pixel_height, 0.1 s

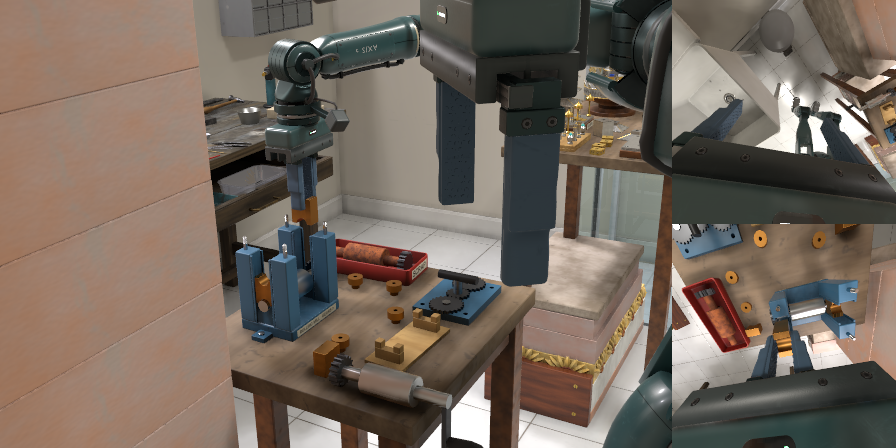R -66 382 1148, 0 100 -1, -54 0 -84, 20. L 74 147 400, 0 100 0, -12 0 99, 110. Base. Camera 561, -2 35 94, 100 4 0

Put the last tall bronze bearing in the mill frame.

R303203171500499500480 L486215414
